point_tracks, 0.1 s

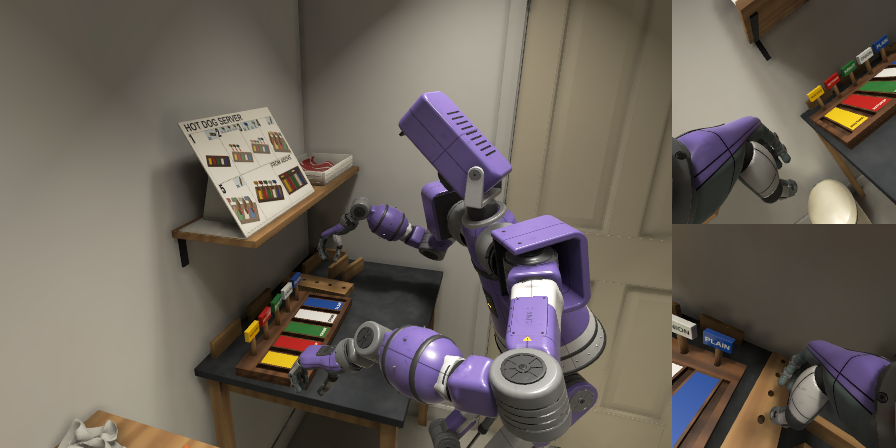R -24 124 1576, -5 98 20, -90 -13 42, 32, tips 15 23 124, 21 70 126, 4 70 125, -13 70 121. L -50 353 935, -22 87 43, 89 36 -29, 25, tips 15 -27 124, 21 -67 125, 4 -67 126, -13 -67 122. Base. Camera 792, -2 -94 -34
0: (330.1, 224.7, 1.552)
1: (334.7, 257.7, 1.565)
2: (322.2, 255.4, 1.587)
3: (0.015, 0.023, 0.124)
4: (0.021, 0.070, 0.126)
5: (0.004, 0.070, 0.125)
6: (-0.013, 0.070, 0.121)
10: (323.2, 343.0, 0.883)
11: (321.0, 389.0, 0.929)
12: (303.2, 379.4, 0.941)
13: (0.015, -0.027, 0.124)
14: (0.021, -0.067, 0.125)
15: (0.004, -0.067, 0.126)
16: (-0.013, -0.067, 0.122)
base: (0.000, 0.000, 0.000)

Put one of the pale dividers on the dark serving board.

0: (336.1, 223.8, 1.576)
1: (341.1, 256.1, 1.593)
2: (328.9, 253.7, 1.616)
3: (0.015, 0.024, 0.124)
5: (0.004, 0.070, 0.126)
10: (323.2, 342.9, 0.883)
11: (321.1, 389.0, 0.929)
12: (303.1, 379.3, 0.941)
14: (0.021, -0.066, 0.125)
15: (0.004, -0.066, 0.125)
